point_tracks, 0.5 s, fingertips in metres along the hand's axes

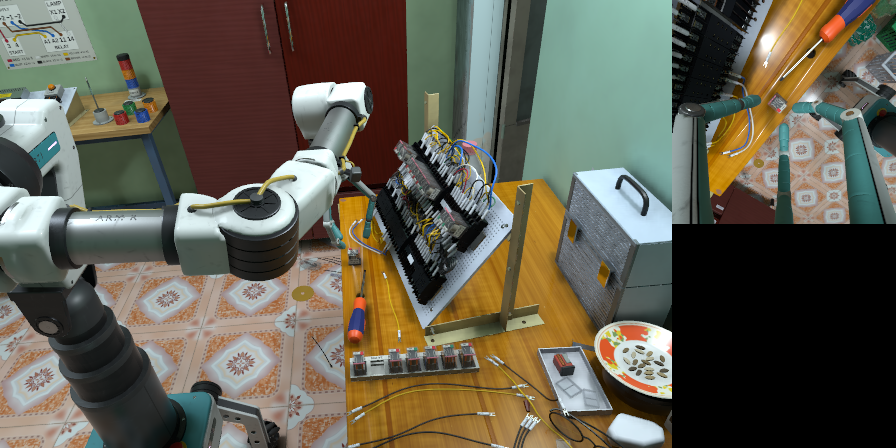R 21 31 1001, 19 85 48, -97 23 -2, 43, tips 0 -43 199, 17 10 199, -17 10 199. Base. Camera 672, -11 -81 -57
0: (333.6, 187.6, 0.943)
1: (358.9, 234.2, 1.001)
2: (330.4, 241.0, 1.000)
3 thumb: (0.000, -0.043, 0.199)
4 index: (0.017, 0.010, 0.199)
5 middle: (-0.017, 0.010, 0.199)
base: (0.000, 0.000, 0.000)

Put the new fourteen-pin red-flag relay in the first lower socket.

0: (340.6, 192.7, 0.939)
1: (360.2, 239.8, 1.004)
2: (331.3, 240.9, 1.011)
4 index: (0.017, 0.010, 0.200)
